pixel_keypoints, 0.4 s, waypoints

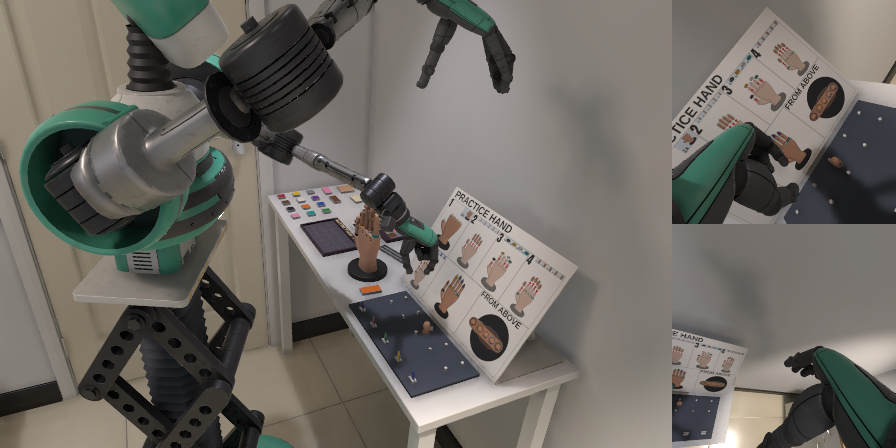R 194 -220 763, -1 88 47, 100 4 -4, 96, tips 15 -12 123, 21 106 124, 4 106 125, -13 107 122, -28 104 102. L 194 107 1161, -1 87 49, -100 -3 3, 13, tips 15 -27 124, 15 -67 125, 6 -43 74, -10 -40 66, -21 -39 60. Base. Camera 792, 1 -88 -47

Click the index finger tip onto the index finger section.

R634160499586285500661288500 L595558498585624491594620500t500499500i500500500m500500500r500499500l500500500 B501501500
